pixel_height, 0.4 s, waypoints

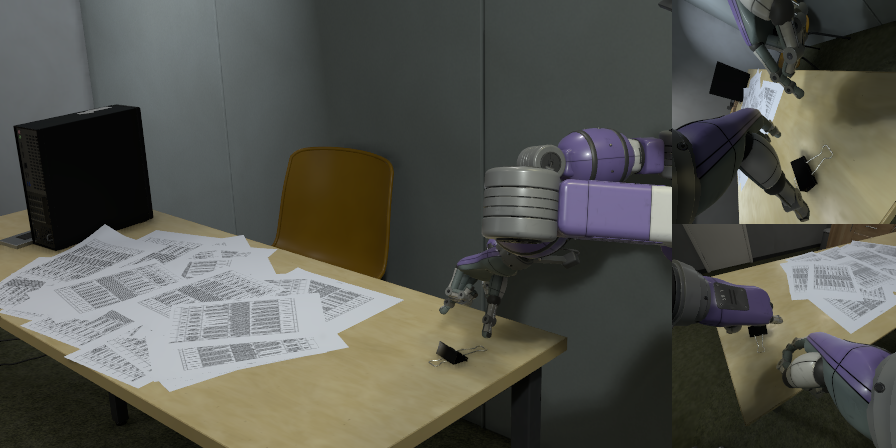R 300 607 1483, 26 84 -47, -95 31 3, 0, tips 33 78 94, 29 110 121, 6 40 64, -10 38 58. L 184 627 1385, -43 87 -25, 49 0 -87, 72, tips 15 12 123, 16 -106 124, 6 -43 74, -10 -40 66. Camera 691, -2 31 95, 100 5 0

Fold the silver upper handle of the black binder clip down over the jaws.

R522282084t500499500i500501500m500500500r500500500 L455337035500502500476t499484501i500520502m500500500r500500500
